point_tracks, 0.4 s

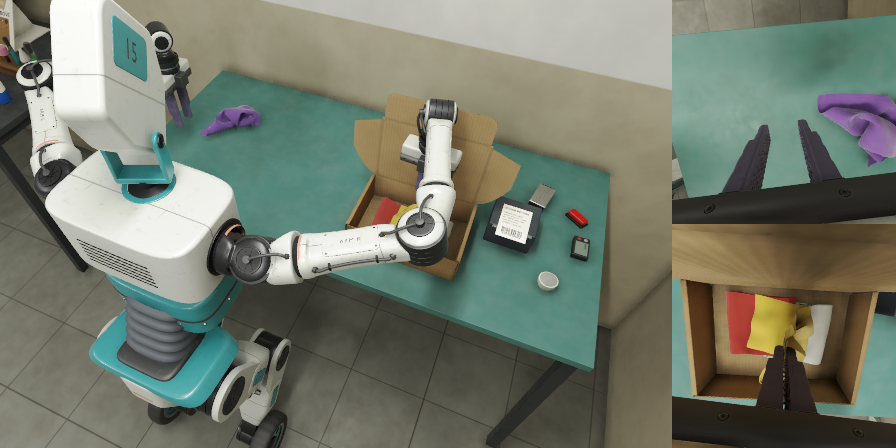R 216 -68 1180, -1 63 78, 88 37 -29, 3. L -459 -319 1405, -1 63 77, 34 -73 60, 39. Base. Camera 1018, 1 -63 -77
0: (428.3, 161.4, 1.087)
1: (416.3, 194.6, 1.184)
2: (424.9, 197.9, 1.177)
10: (171.7, 82.5, 1.312)
11: (187.4, 111.3, 1.422)
12: (177.1, 122.9, 1.387)
base: (0.000, 0.000, 0.000)

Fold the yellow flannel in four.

0: (430.2, 149.9, 1.054)
1: (418.5, 185.5, 1.150)
2: (426.2, 188.2, 1.144)
10: (171.8, 82.5, 1.312)
11: (187.4, 111.3, 1.422)
12: (177.1, 122.9, 1.387)
